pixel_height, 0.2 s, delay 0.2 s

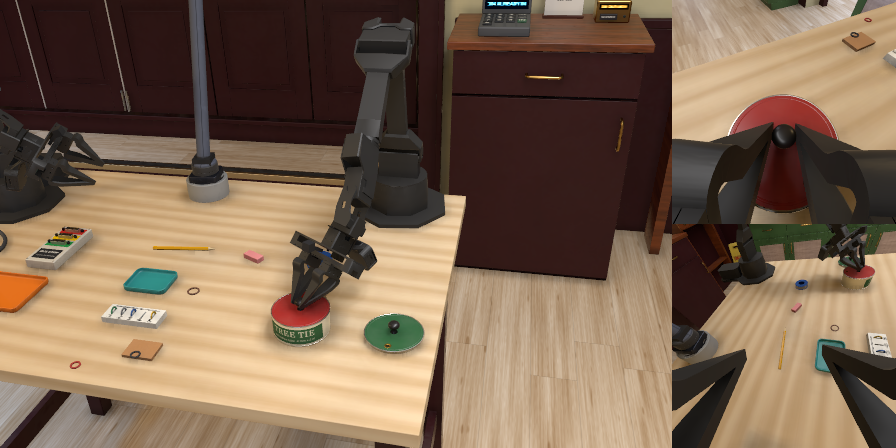R -498 525 1179, 80 60 10, 4 11 -99, 66. L -95 672 933, -51 71 -48, -68 1 74, 19. Camera 731, -3 49 87, 100 5 0

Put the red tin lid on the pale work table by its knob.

R092171206 L311282081500496500496
